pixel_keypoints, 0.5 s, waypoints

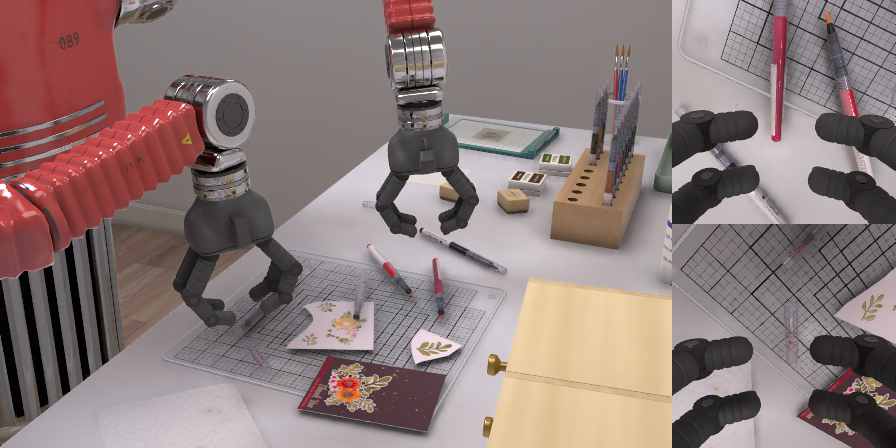R -103 101 991, 11 92 39, 90 -26 34, 30, tips 18 -24 131, 18 22 130, -18 22 130, -18 -22 131. L 127 10 1196, 11 93 35, -99 9 7, 30, tips 18 24 131, 18 -22 131, -18 -22 131, -18 23 131. Camera 1304, -1 -92 -40

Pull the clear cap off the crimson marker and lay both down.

R329447493355609487405564486t500493499i500508500m500508500r500492500 L540343515550478501595453496t500506500i500492500m500492500r500508501
